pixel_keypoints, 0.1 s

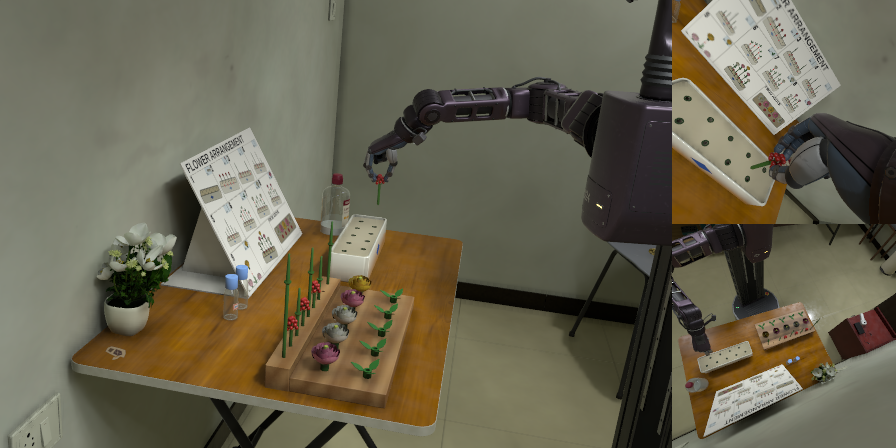R 104 -111 1694, -3 88 48, -97 -13 18, 14, tips 12 26 105, 20 53 105, 5 52 105, -8 36 47, -18 35 43. Base. Camera 616, 7 -95 -31

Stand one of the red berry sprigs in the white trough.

R545373527546442527538441526t501511497i499494498m500496498r500499500l500500500 B500500500
